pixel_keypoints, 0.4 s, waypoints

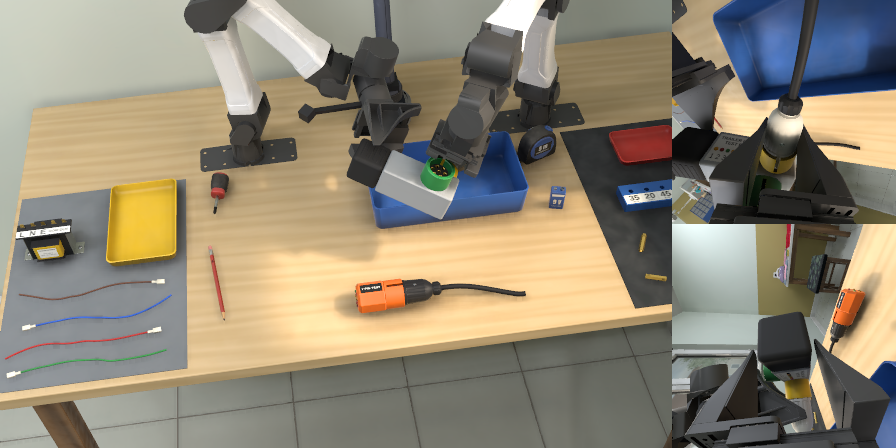R 57 -117 1494, 20 80 -57, -24 60 76, 75. L 196 -111 1535, -32 67 66, 90 45 -2, 41. Camera 1250, -6 -66 -75

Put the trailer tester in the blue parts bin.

R520331496541388504530426489 L639327500624414500598395500
